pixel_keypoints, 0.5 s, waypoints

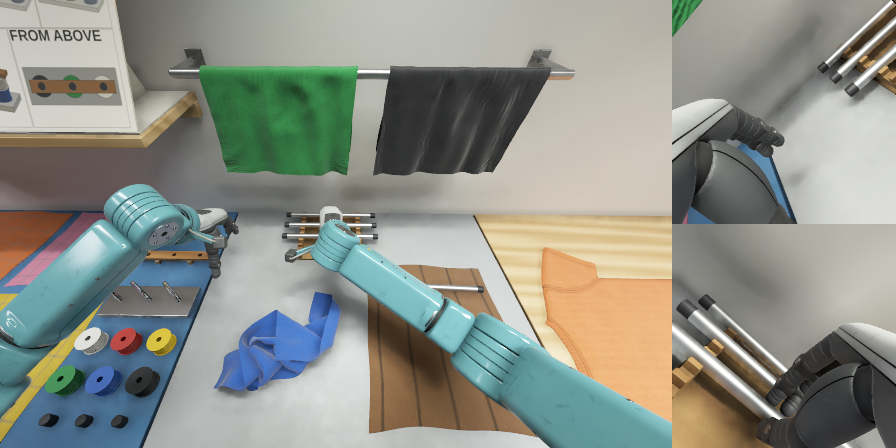R -17 28 671, 0 43 90, 1 -90 43, 13, tips 15 33 125, 21 60 126, 4 62 126. L -240 55 562, 0 71 71, 0 71 -71, 96, tips 15 12 123, 21 -106 124, 4 -106 125. Base. Head 0 45. Camera 1289, 0 -71 -71

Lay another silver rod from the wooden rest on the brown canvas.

R492482501492520505493509497t502518495i499484495m500493498 B500500500 E500500
